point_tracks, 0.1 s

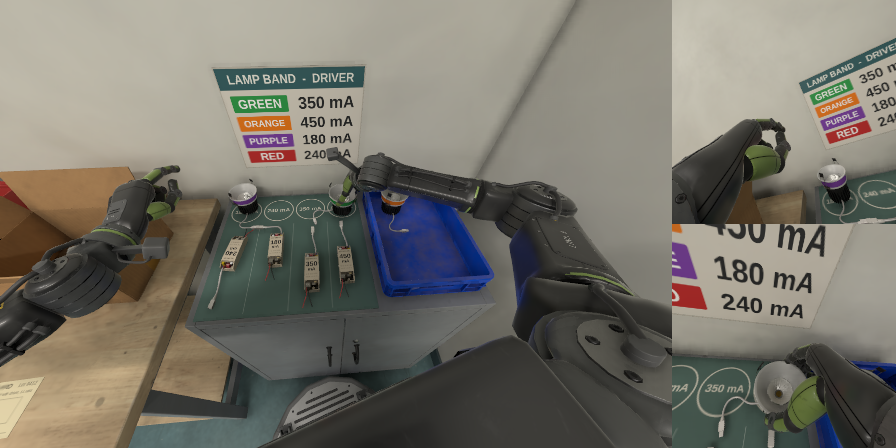R 21 -92 694, -41 51 76, 27 -72 63, 72, tips 15 6 124, 21 96 126, 4 90 125, -12 90 122, -27 90 109. L -329 -50 471, 10 -13 99, 26 96 10, 0, tips 33 -78 95, 29 -109 121, 5 -40 64, -10 -38 59, -22 -37 54. Base. Head -20 48. Camera 1444, 0 -66 -75
0: (361.1, 166.1, 0.603)
1: (337.7, 203.2, 0.665)
2: (345.4, 184.1, 0.723)
3: (0.015, 0.006, 0.124)
4: (0.021, 0.096, 0.126)
5: (0.004, 0.090, 0.125)
6: (-0.012, 0.090, 0.122)
7: (-0.027, 0.090, 0.109)
10: (118.4, 200.9, 0.352)
11: (180.1, 203.8, 0.472)
12: (177.0, 194.6, 0.470)
13: (0.033, -0.078, 0.095)
14: (0.029, -0.109, 0.121)
15: (0.005, -0.040, 0.064)
16: (-0.010, -0.038, 0.059)
17: (-0.022, -0.037, 0.054)
base: (0.000, 0.000, 0.000)
head: (-0.342, 0.841)

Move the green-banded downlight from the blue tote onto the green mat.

0: (361.2, 166.0, 0.603)
1: (338.5, 201.4, 0.669)
2: (344.9, 185.4, 0.719)
3: (0.016, 0.020, 0.124)
4: (0.021, 0.087, 0.127)
5: (0.004, 0.085, 0.125)
6: (-0.013, 0.090, 0.122)
7: (-0.028, 0.092, 0.108)
10: (118.4, 200.8, 0.352)
11: (180.2, 203.8, 0.472)
12: (177.1, 194.6, 0.470)
14: (0.029, -0.110, 0.121)
